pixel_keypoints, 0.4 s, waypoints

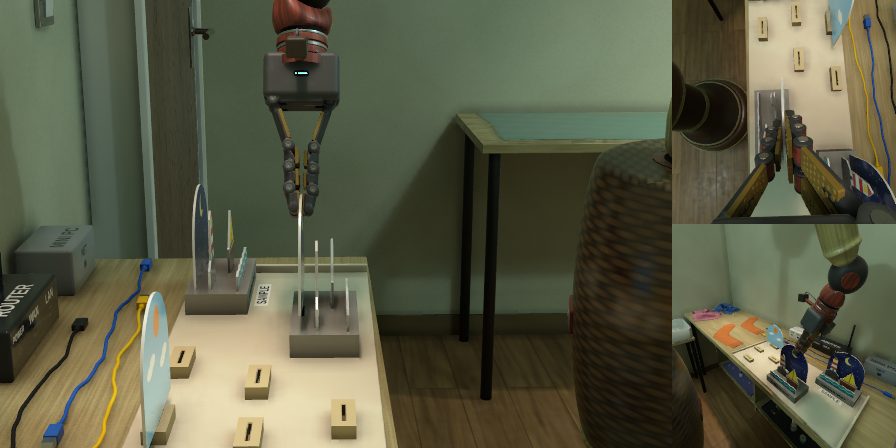R -41 -28 1211, 0 99 -16, -100 0 0, 2. Camera 1208, 0 -97 -26

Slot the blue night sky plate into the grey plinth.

R464329502472474502457474502
